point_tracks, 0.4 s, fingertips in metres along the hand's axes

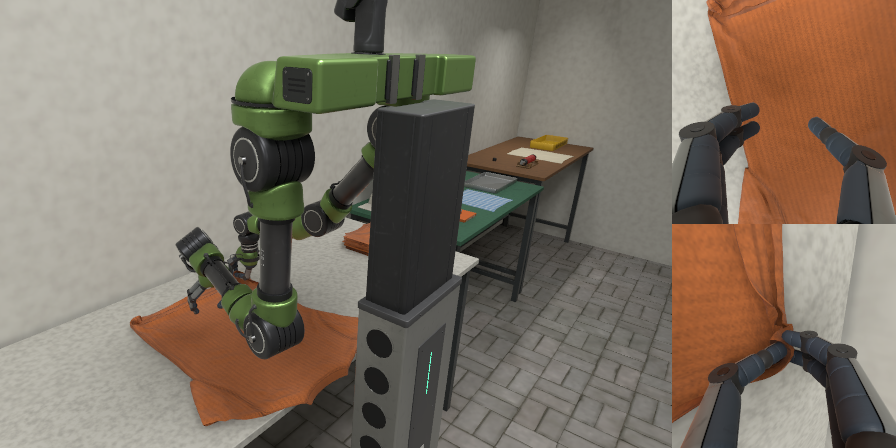R -370 185 1803, -49 61 62, -62 -75 24, 0, tips 0 -4 140, 12 6 144, -12 8 144. L -365 232 1394, -31 79 53, 86 -1 52, 54, tips 0 36 146, 12 -35 147, -12 -35 147. Base. Camera 1670, 3 -93 -36
0: (247.1, 254.5, 1.729)
1: (236.4, 275.1, 1.801)
2: (233.3, 270.9, 1.806)
3 thumb: (0.000, -0.004, 0.140)
4 index: (0.012, 0.006, 0.144)
5 middle: (-0.012, 0.008, 0.144)
10: (214.8, 273.1, 1.331)
11: (220.0, 302.9, 1.413)
12: (194.3, 305.4, 1.375)
13 thumb: (0.000, 0.036, 0.146)
14 index: (0.012, -0.035, 0.147)
15 middle: (-0.012, -0.035, 0.147)
base: (0.000, 0.000, 0.000)

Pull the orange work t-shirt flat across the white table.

0: (247.0, 254.5, 1.729)
1: (236.3, 275.1, 1.801)
2: (233.2, 271.0, 1.806)
3 thumb: (0.000, 0.016, 0.127)
4 index: (0.012, -0.013, 0.134)
5 middle: (-0.012, -0.012, 0.134)
10: (237.3, 270.5, 1.328)
11: (244.0, 301.8, 1.407)
12: (219.4, 307.1, 1.365)
13 thumb: (0.000, 0.037, 0.146)
15 middle: (-0.012, -0.034, 0.147)
